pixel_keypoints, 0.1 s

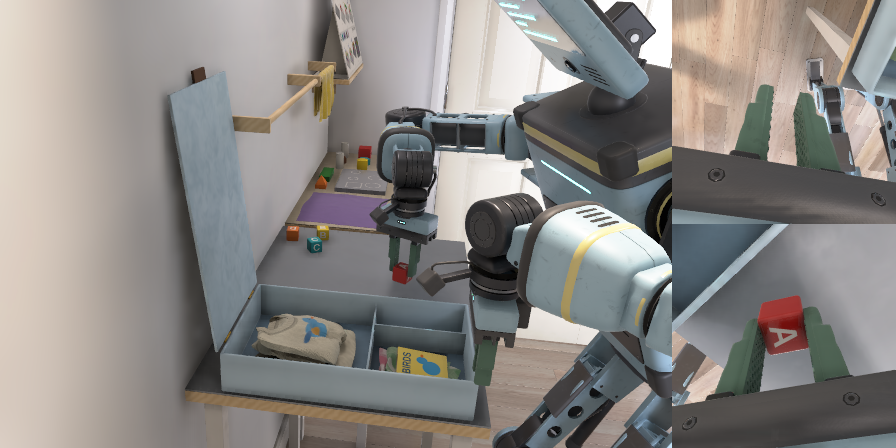R 136 88 1194, -4 92 38, -83 -24 51, 31. L 194 193 783, -4 92 38, 15 -37 92, 18. Base. Camera 648, 4 -92 -38

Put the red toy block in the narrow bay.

R576479486581567486564557486 L656596500 B500500500
